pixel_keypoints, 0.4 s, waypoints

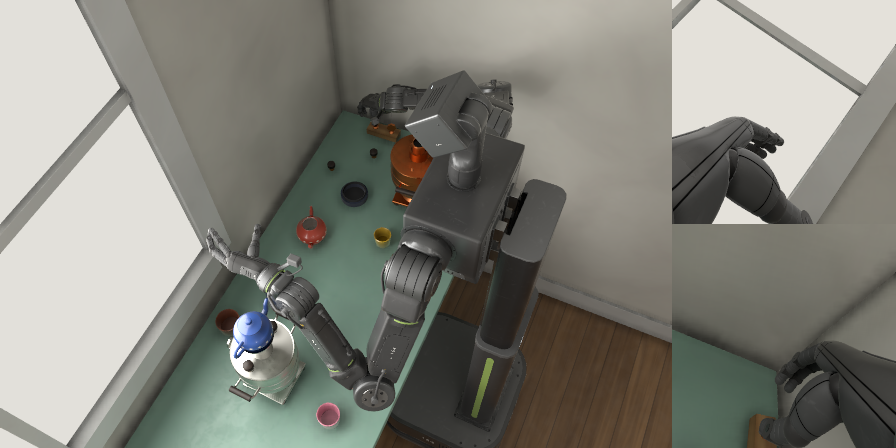R 105 -343 2122, -2 46 89, -64 -69 35, 36, tips 13 15 104, 20 63 105, 5 64 105, -9 34 55, -18 33 50. L -215 15 1398, -27 -81 52, 94 -11 32, 81, tips 13 10 103, 18 -89 104, 3 -90 105, -11 -90 102, -24 -88 86. Base. Camera 1748, -9 -53 -84

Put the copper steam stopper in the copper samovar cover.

R527314529539345530528337529t500500500i500500500m500500500r500500500l500500500 L410580500422505500375513500
